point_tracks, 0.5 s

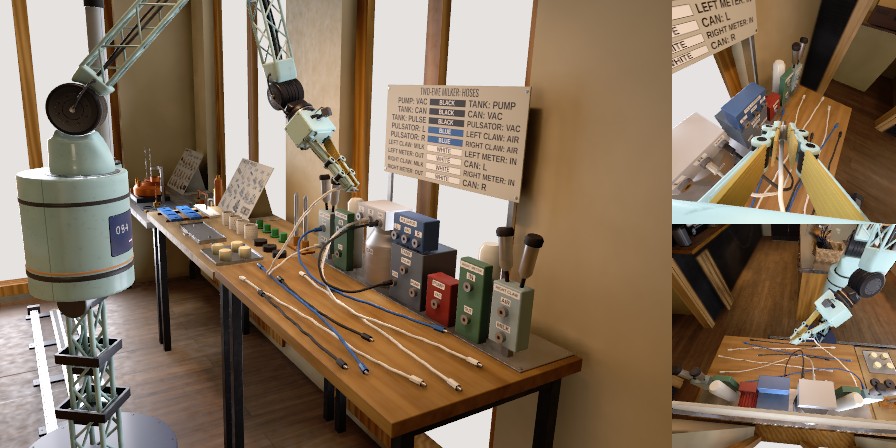R 36 -120 1608, 56 80 -23, -58 18 -79, 14. Base. Camera 639, 2 -97 -24
0: (324.5, 148.9, 1.635)
1: (350.8, 180.4, 1.621)
2: (344.2, 181.8, 1.594)
base: (0.000, 0.000, 0.000)

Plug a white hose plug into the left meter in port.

0: (311.6, 134.2, 1.706)
1: (336.1, 165.4, 1.716)
2: (334.2, 166.2, 1.697)
